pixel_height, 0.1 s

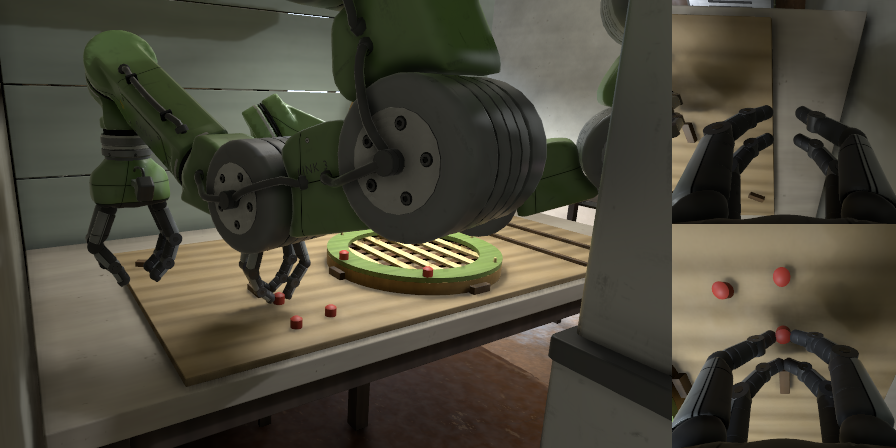R -91 306 756, 0 100 0, -85 0 -52, 13, tips 18 -15 146, 18 14 146, -18 5 145, -18 -6 145. L -260 238 645, 0 100 0, -85 0 -52, 24, tips 19 20 146, 18 -20 147, -18 -20 146, -18 20 147. Base. Camera 350, 1 25 97, 100 -3 0

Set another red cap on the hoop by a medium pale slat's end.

R276267075500500500487t500509496i500486495m500489494r500511495 L136268113500500500501t500501500i500499500m500501500r500500500 B500500500
